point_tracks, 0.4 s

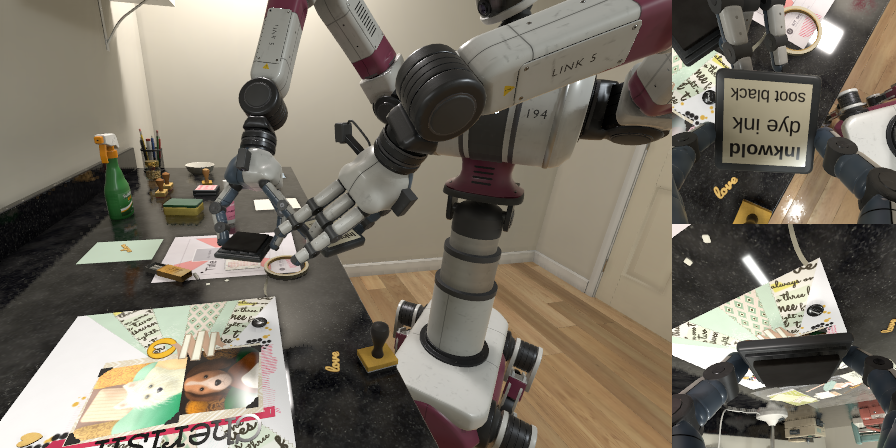R -150 22 559, -10 98 -16, 99 8 -15, 70, tips 0 -36 146, 23 104 127, 0 52 147, -23 107 125. L 13 10 504, -38 60 70, 77 -22 61, 70, tips 0 31 147, 23 -100 132, 0 -57 146, -23 -100 132. Camera 341, 4 -93 -36
0: (254.3, 166.5, 0.578)
1: (218.4, 233.9, 0.566)
2: (270.3, 238.6, 0.552)
3: (0.000, -0.036, 0.146)
4: (0.023, 0.104, 0.127)
5: (0.000, 0.052, 0.147)
6: (-0.023, 0.107, 0.125)
10: (382.9, 172.6, 0.420)
11: (365.7, 223.2, 0.531)
12: (319.9, 237.1, 0.477)
13: (0.000, 0.031, 0.147)
14: (0.023, -0.100, 0.132)
15: (0.000, -0.057, 0.146)
16: (-0.023, -0.100, 0.132)

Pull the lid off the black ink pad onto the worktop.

0: (226.0, 168.9, 0.579)
1: (190.2, 232.6, 0.584)
2: (222.7, 241.6, 0.551)
3: (0.000, -0.018, 0.142)
4: (0.023, 0.105, 0.126)
5: (0.000, 0.034, 0.147)
6: (-0.023, 0.108, 0.124)
10: (384.1, 185.4, 0.468)
11: (357.9, 233.2, 0.569)
12: (329.3, 247.7, 0.513)
13: (0.000, 0.019, 0.143)
14: (0.023, -0.103, 0.129)
15: (0.000, -0.032, 0.147)
16: (-0.023, -0.103, 0.129)
